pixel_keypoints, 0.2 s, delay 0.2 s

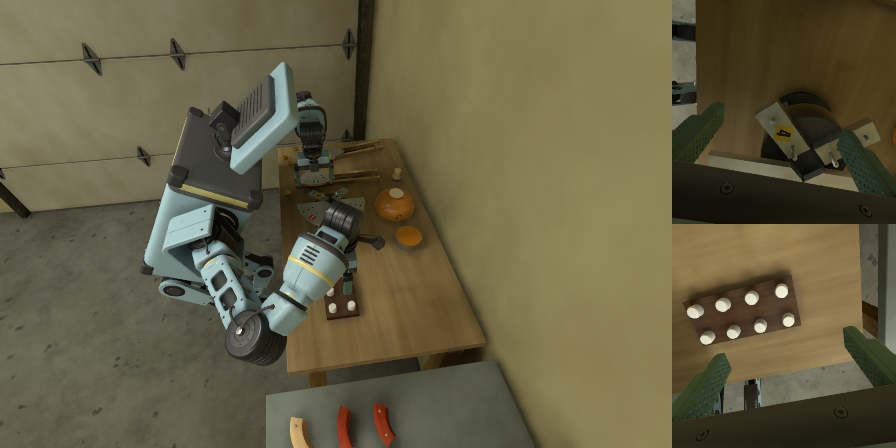R 21 128 883, 1 67 75, 14 74 -66, 110. L -78 -162 1234, 2 68 73, 99 -11 8, 110. Base. Camera 1769, 0 -67 -74

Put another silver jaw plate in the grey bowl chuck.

R507529502503542501511601502 L478383530495428511464417545 B500500500
